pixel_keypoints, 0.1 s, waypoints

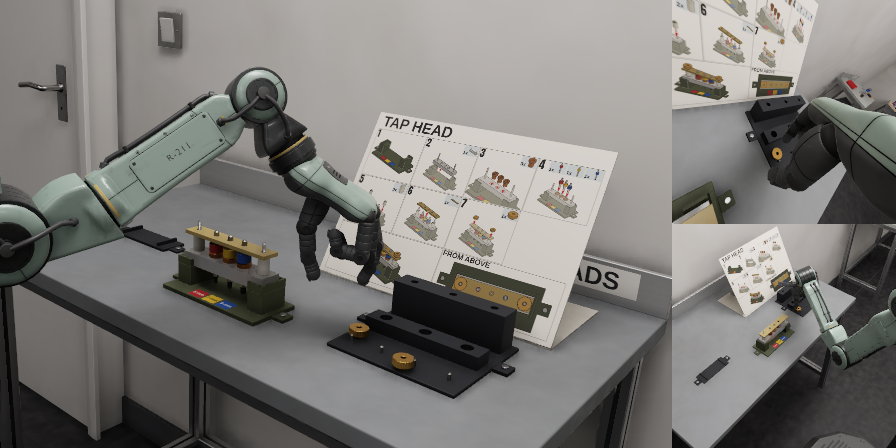R 4 65 1021, -7 95 29, 99 9 -5, 31, tips 19 22 149, 19 91 150, 8 52 90, -13 49 80. Camera 453, 6 -95 -29

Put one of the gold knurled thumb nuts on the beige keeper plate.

R524463493501585496533592490t500500500i500501500m501500500r500500501
